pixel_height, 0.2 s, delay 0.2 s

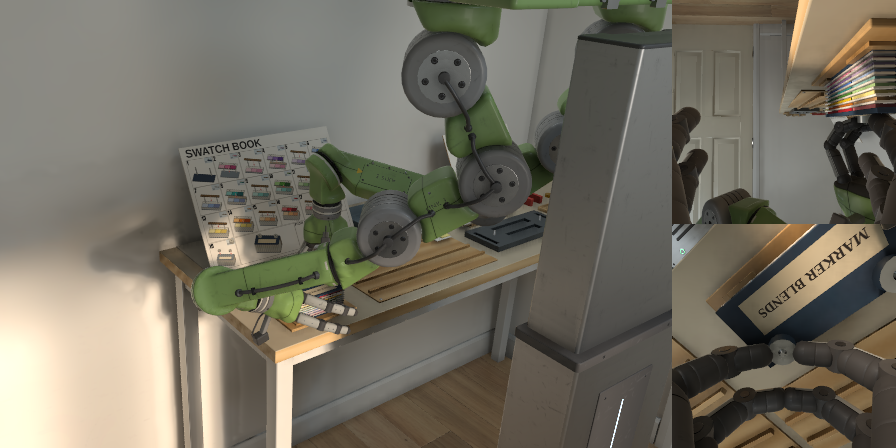R 2 661 1277, 0 100 7, -100 0 -2, 13, tips 17 -15 131, 18 14 130, -18 6 129, -18 -6 129. L 3 638 1120, 70 40 59, -63 -3 77, 126, tips 19 72 146, 18 -72 147, -18 -71 147, -18 71 147. Base. Camera 711, 2 39 92, 100 -4 0

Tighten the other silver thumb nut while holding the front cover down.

R325276049500533500487t501515490i500477485m500480485r500520485 L323304070497500498498t504498501i500500500m500500500r500500500
